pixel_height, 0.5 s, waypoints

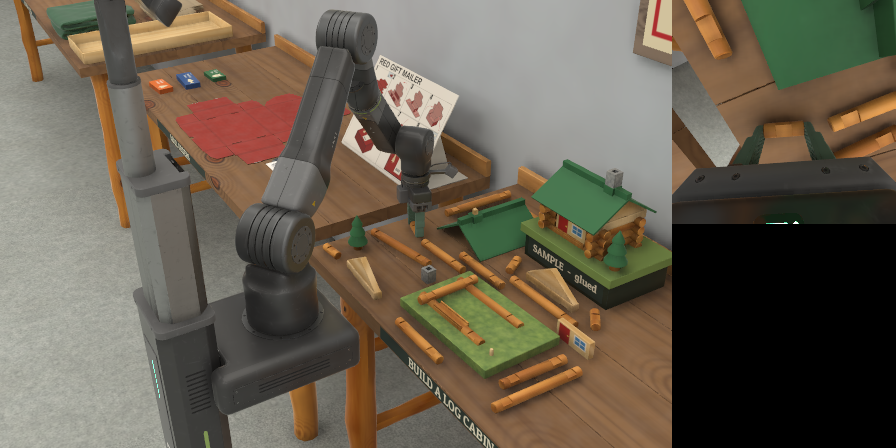R 153 1016 1728, 0 100 0, 19 0 -98, 53. Base. Camera 1036, -2 50 87, 100 4 0

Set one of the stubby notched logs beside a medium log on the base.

R417217067500496500490 B500500500
